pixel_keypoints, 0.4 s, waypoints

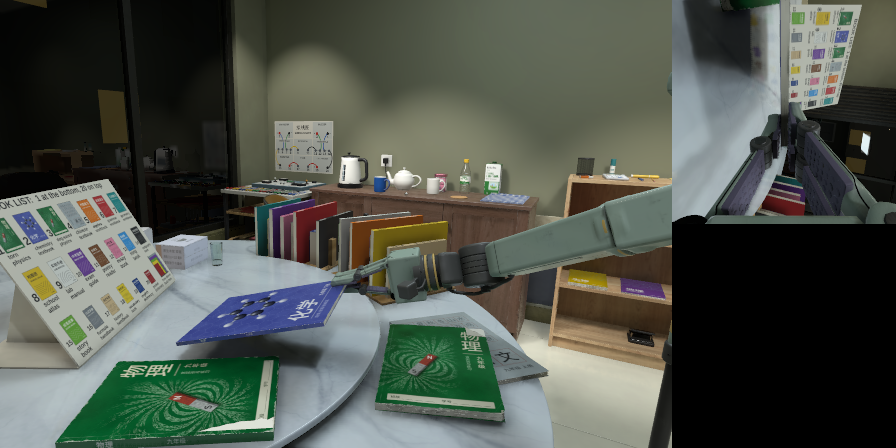R 13 110 788, -95 16 28, -22 -96 -18, 6. Base. Camera 379, 1 -98 -21

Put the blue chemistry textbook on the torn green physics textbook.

R528559440463599395459582395 B500500500
